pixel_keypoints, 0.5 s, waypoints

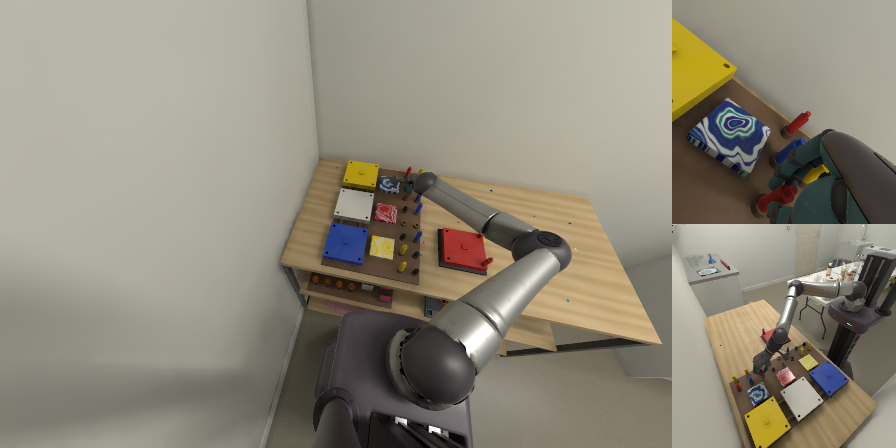R 313 -139 980, 2 46 89, 22 -87 45, 10, tips 15 33 124, 24 56 125, 6 60 125, -10 40 64, -21 39 58. Base. Camera 800, 0 -55 -84

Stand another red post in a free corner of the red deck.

R585415437576447447576442441t501510497i498493498m500494498r500500496l501501497
